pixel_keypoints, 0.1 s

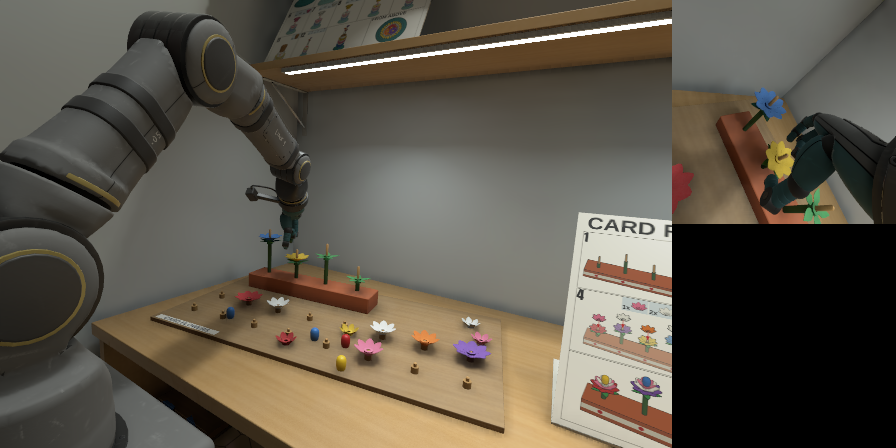R -111 51 808, -8 98 17, 5 -17 98, 35, tips 13 7 93, 13 71 94, 5 36 63. Base. Camera 314, 5 -99 -16

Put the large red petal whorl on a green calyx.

R436469458431553452437543464t500500500i500500500m500500500 B500500500
